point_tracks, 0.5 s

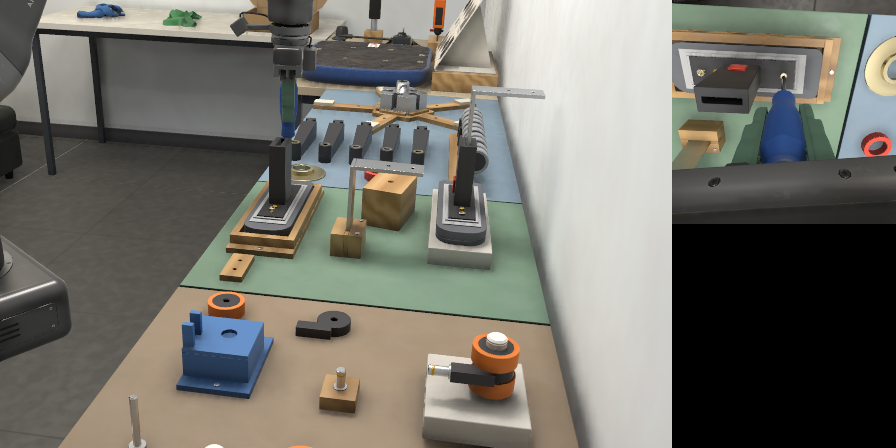R -83 -197 1273, -4 92 39, 2 -39 92, 27. Base. Camera 1267, 3 -92 -40
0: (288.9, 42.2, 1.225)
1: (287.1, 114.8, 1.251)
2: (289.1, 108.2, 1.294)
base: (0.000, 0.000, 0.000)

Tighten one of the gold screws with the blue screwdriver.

0: (288.3, 47.3, 1.228)
1: (288.9, 117.6, 1.267)
2: (286.3, 114.7, 1.284)
